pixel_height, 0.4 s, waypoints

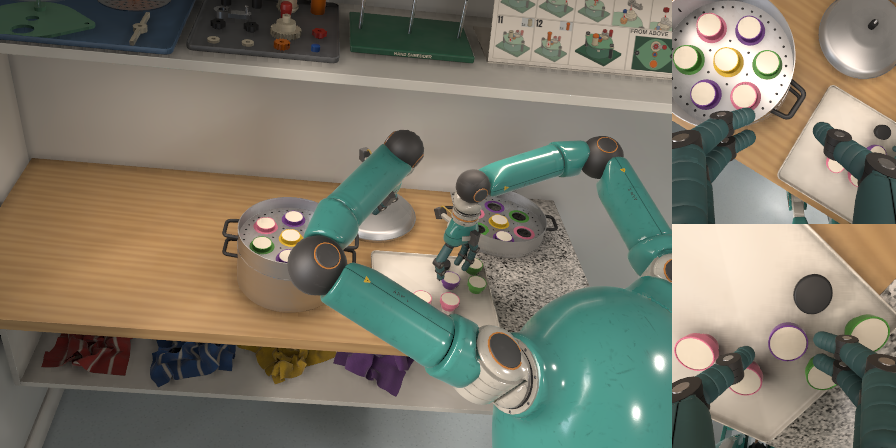R 373 1038 1210, 1 100 1, 76 -1 64, 54, tips 0 -36 145, 12 35 147, -12 35 147. L 139 858 1154, -20 91 37, 88 0 48, 53, tips 0 36 145, 12 -34 146, -12 -34 147. Base. Camera 1097, 6 61 79, 100 -10 0

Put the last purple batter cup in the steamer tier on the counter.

R450275036500500500501t500500500i500501500m500500500 L361212239500500500501t500500500i500500500m500500500 B500500500
